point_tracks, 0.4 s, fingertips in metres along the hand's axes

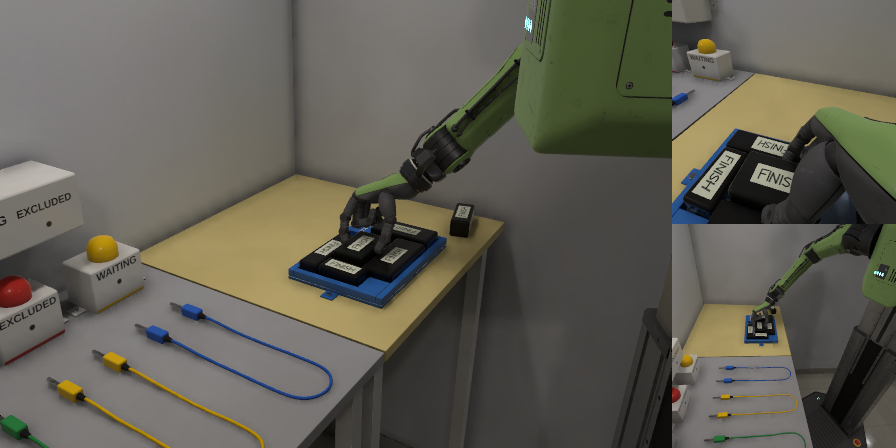R 46 31 1124, -27 96 0, -85 -24 47, 36, tips 15 12 124, 15 80 125, 6 45 63, -10 43 56. Base. Camera 546, 1 -91 -42
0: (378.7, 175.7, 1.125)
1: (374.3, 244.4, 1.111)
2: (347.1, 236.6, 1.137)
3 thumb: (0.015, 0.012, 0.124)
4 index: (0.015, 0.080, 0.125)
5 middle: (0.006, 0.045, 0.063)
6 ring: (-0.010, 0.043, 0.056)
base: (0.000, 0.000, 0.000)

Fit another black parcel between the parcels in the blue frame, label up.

0: (377.0, 177.0, 1.119)
1: (368.4, 244.9, 1.109)
2: (348.8, 239.1, 1.129)
3 thumb: (0.015, 0.022, 0.123)
4 index: (0.015, 0.070, 0.124)
6 ring: (-0.010, 0.042, 0.056)
